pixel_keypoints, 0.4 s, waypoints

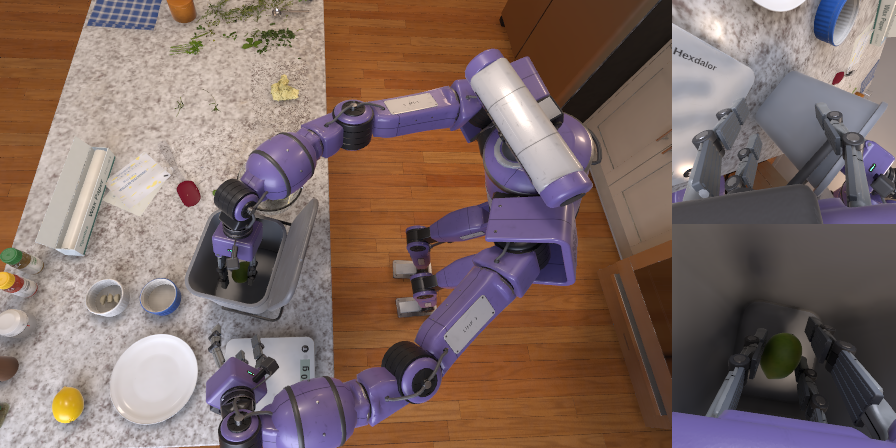R -237 125 939, -15 70 70, -97 -23 2, 43. L -234 267 860, -29 -39 87, -65 -59 -48, 79. Camera 1940, 7 -40 -91

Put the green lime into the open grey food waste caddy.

R404541546416589542396582542 L400733500379659500413688500
